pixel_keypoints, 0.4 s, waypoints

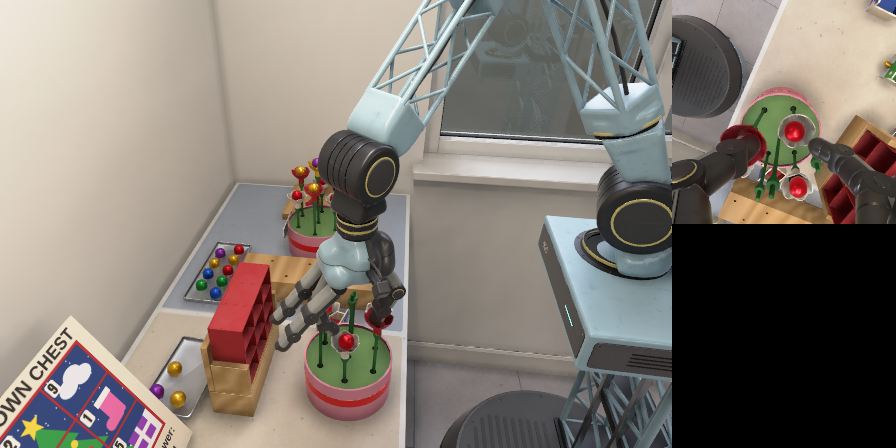R 31 156 802, 0 84 55, -96 16 -24, 50, tips 0 -37 175, 30 124 157, 0 36 178, -30 122 159. Base. Camera 786, 0 -84 -54

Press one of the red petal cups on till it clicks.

R519562510539640509495654508t500498502i500500500m500500500r500504496 B500500500
